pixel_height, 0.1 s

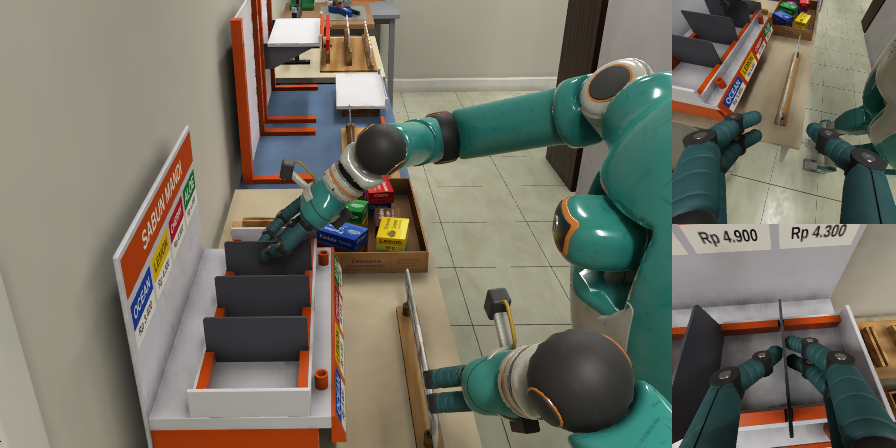R -106 516 896, -71 71 5, 4 -3 100, 1, tips 0 -9 146, 12 9 147, -12 9 147. L 139 480 547, -13 66 74, 98 -1 18, 49, tips 0 34 146, 12 -33 147, -12 -33 147. Base. Camera 683, 0 47 88, 100 1 0

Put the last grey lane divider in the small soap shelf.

R271238184500500500513t500492500i500509500m500508500 L473383203500500500501t500501500i500499500m500499500 B500500500
